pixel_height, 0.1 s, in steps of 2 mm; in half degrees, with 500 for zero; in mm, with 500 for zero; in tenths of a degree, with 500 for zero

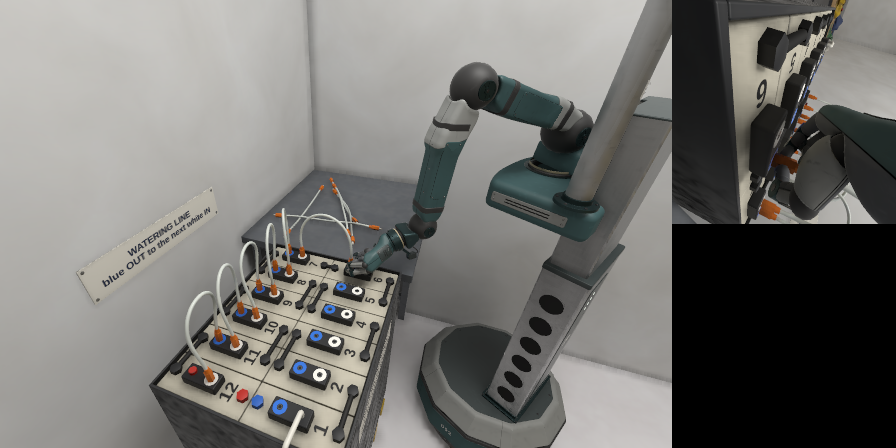R 28 587 701, -81 47 36, -41 0 -91, 1, tips 16 34 106, 18 56 109, 6 45 63. Base. Camera 1479, 0 54 84, 100 1 0

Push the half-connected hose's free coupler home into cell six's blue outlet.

R346264445500500500499t502509495i502489494m500500500 B500500500
